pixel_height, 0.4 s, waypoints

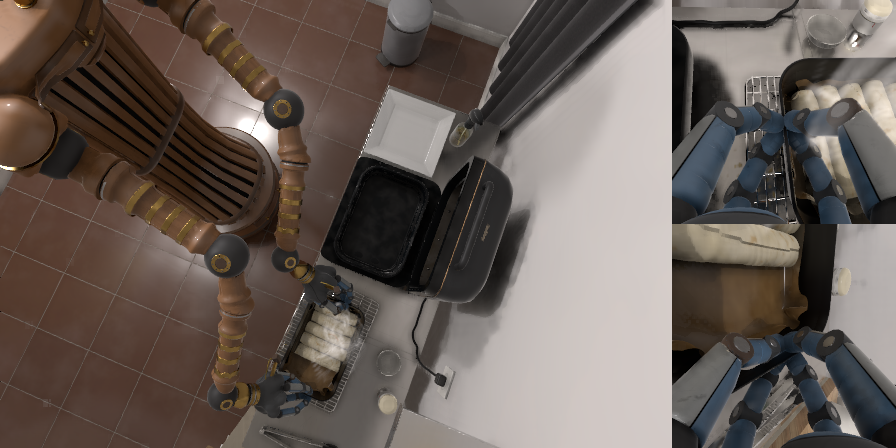R -104 1321 -336, 77 63 -14, 21 -45 -87, 2, tips 0 -9 179, 12 -1 178, 0 12 179, -7 1 177. L 22 1318 -51, 62 63 -47, 6 -63 -77, 3, tips 0 13 173, 12 -1 172, 0 -9 171, -10 4 172. Camera 1411, -1 99 16, 100 1 0

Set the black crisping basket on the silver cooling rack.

R305392085500500501505t500497499i503500500m500502500r497500500 L344301085500500501505t500503500i503499500m500497501r497499500
